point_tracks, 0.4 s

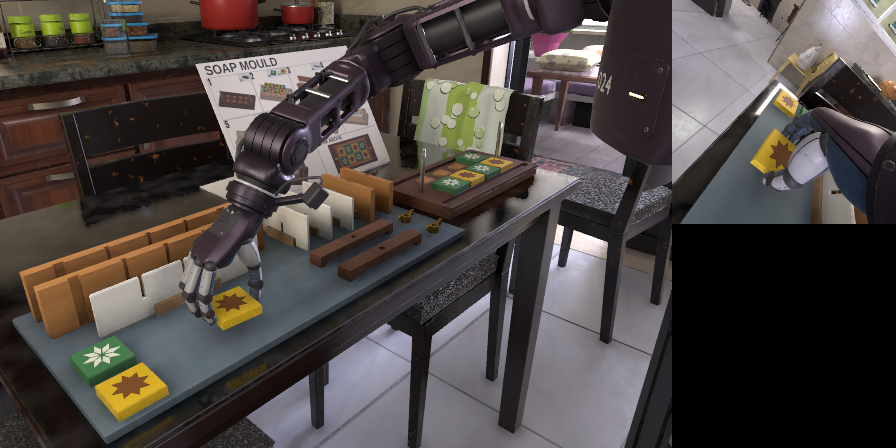R -126 97 637, 4 92 40, -73 30 -61, 50, tips 13 8 105, 18 71 106, 3 70 105, -11 70 102, -23 68 92. Base. Camera 1166, -1 -91 -42
0: (218.0, 211.3, 0.589)
1: (254.8, 291.7, 0.658)
2: (205.6, 314.4, 0.616)
3: (0.013, 0.008, 0.105)
4: (0.018, 0.071, 0.106)
5: (0.003, 0.070, 0.105)
6: (-0.011, 0.070, 0.102)
7: (-0.023, 0.068, 0.092)
base: (0.000, 0.000, 0.000)

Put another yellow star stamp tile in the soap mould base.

0: (264.8, 163.9, 0.655)
1: (292.8, 243.2, 0.718)
2: (256.8, 255.7, 0.690)
3: (0.013, 0.016, 0.105)
4: (0.018, 0.067, 0.106)
5: (0.003, 0.068, 0.105)
6: (-0.011, 0.068, 0.102)
7: (-0.023, 0.067, 0.092)
